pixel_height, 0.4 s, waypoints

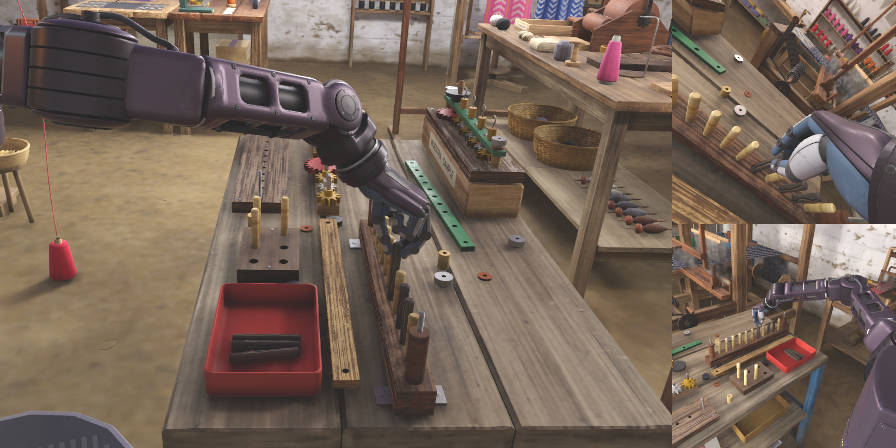R 95 369 708, 0 100 0, 100 0 6, 4, tips 13 30 104, 20 45 105, 5 48 105, -9 34 48, -18 34 44. Base. Camera 482, 2 43 90, 100 -5 0

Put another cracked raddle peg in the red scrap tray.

R350241125500504529496t501507498i499496499m500496499r500500500l500501499 B500500500
